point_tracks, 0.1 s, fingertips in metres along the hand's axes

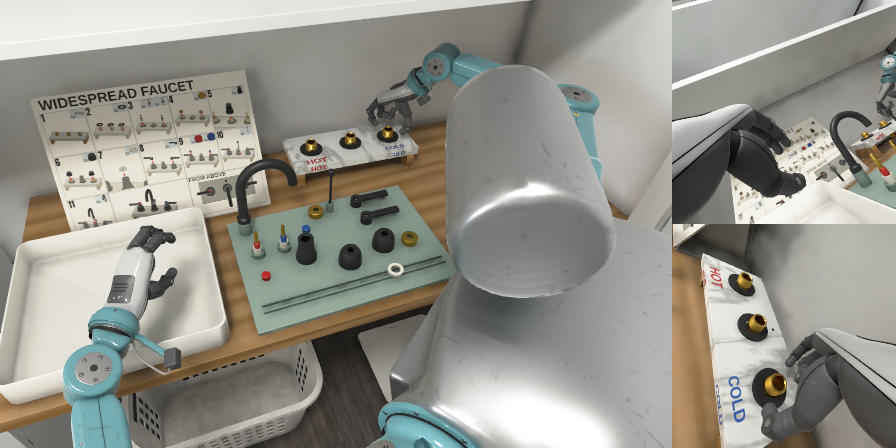R 134 -243 1164, 0 72 70, -85 -36 37, 39, tips 15 10 115, 15 84 116, 6 44 71. L -275 54 751, 14 -20 97, 7 98 20, 40, tips 15 -19 124, 21 -75 125, 4 -74 125. Base. Camera 709, 2 -73 -69
0: (391.8, 83.7, 1.080)
1: (398.1, 130.8, 1.153)
2: (377.4, 124.3, 1.175)
3 thumb: (0.015, 0.010, 0.115)
4 index: (0.015, 0.084, 0.116)
5 middle: (0.006, 0.044, 0.071)
10: (124.2, 279.5, 0.635)
11: (169.9, 273.4, 0.757)
12: (164.9, 238.0, 0.745)
13 thumb: (0.015, -0.019, 0.124)
14 index: (0.021, -0.075, 0.125)
15 middle: (0.004, -0.074, 0.125)
base: (0.000, 0.000, 0.000)

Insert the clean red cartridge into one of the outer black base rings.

0: (391.9, 81.9, 1.077)
1: (398.3, 129.3, 1.150)
2: (377.5, 122.7, 1.172)
4 index: (0.015, 0.084, 0.117)
5 middle: (0.006, 0.043, 0.073)
10: (124.4, 279.5, 0.635)
11: (170.1, 273.4, 0.757)
12: (165.0, 237.9, 0.745)
13 thumb: (0.014, -0.019, 0.124)
15 middle: (0.004, -0.075, 0.125)
